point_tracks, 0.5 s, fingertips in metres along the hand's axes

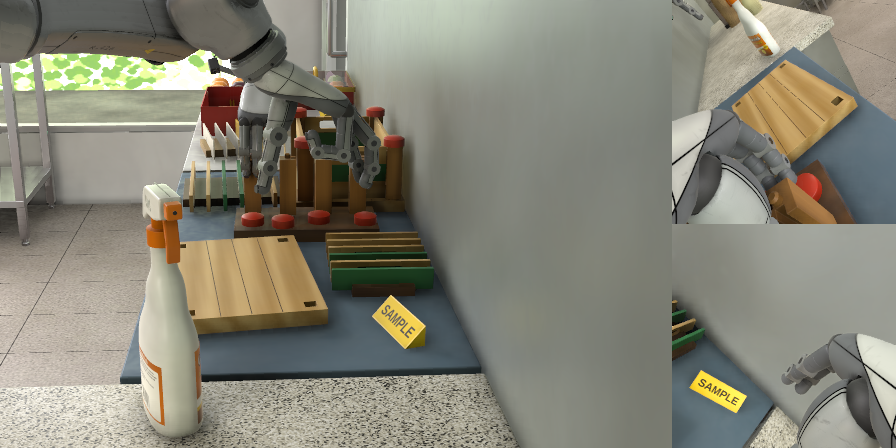R -27 -54 1051, -1 94 33, 96 -8 26, 104, tips 9 -10 133, 26 112 135, 7 113 135, -11 43 72. L -148 -104 1590, -1 95 31, -7 -31 95, 39, tips 14 -23 134, 25 -78 136, 6 -78 135, -11 -44 71. Base. Camera 1336, 1 -94 -33
0: (311.9, 74.3, 1.011)
1: (260.1, 180.5, 1.035)
2: (362.4, 173.0, 1.067)
3 thumb: (0.009, -0.010, 0.133)
4 index: (0.026, 0.112, 0.135)
5 middle: (0.007, 0.113, 0.135)
6 ring: (-0.011, 0.043, 0.072)
10: (250.0, 96.8, 1.553)
11: (251.5, 160.2, 1.618)
12: (250.9, 168.4, 1.562)
13 thumb: (0.014, -0.023, 0.134)
14 index: (0.025, -0.078, 0.136)
15 middle: (0.006, -0.078, 0.135)
16 ring: (-0.011, -0.044, 0.071)
base: (0.000, 0.000, 0.000)

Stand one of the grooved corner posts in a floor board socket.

0: (311.7, 74.1, 1.012)
1: (259.9, 180.3, 1.035)
2: (362.2, 172.8, 1.067)
10: (250.1, 100.1, 1.554)
11: (251.6, 165.4, 1.605)
12: (251.3, 169.5, 1.577)
13 thumb: (0.016, -0.041, 0.132)
14 index: (0.025, -0.064, 0.134)
15 middle: (0.007, -0.066, 0.134)
